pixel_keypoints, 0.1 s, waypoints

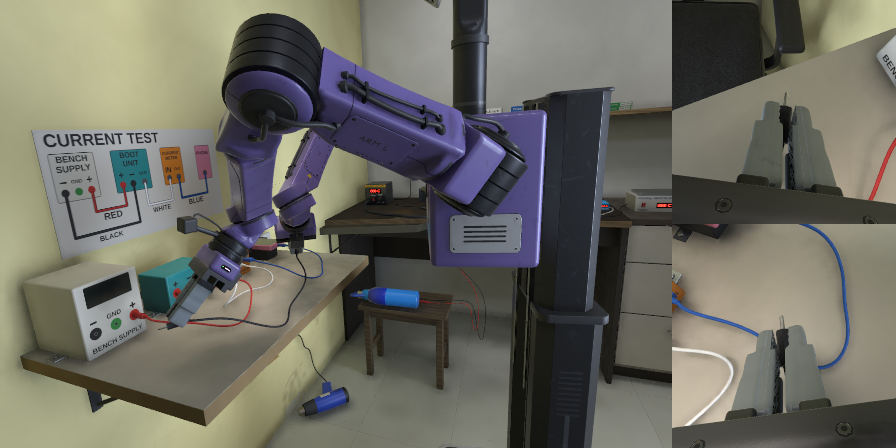R -104 60 979, -7 52 85, 98 -11 15, 10. L -264 153 630, -54 81 -22, -55 -14 82, 10. Base. Camera 360, -7 -97 -22

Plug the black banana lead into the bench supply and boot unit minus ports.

R437496450424538440431535447 L361545458317621500313628509 B500500500
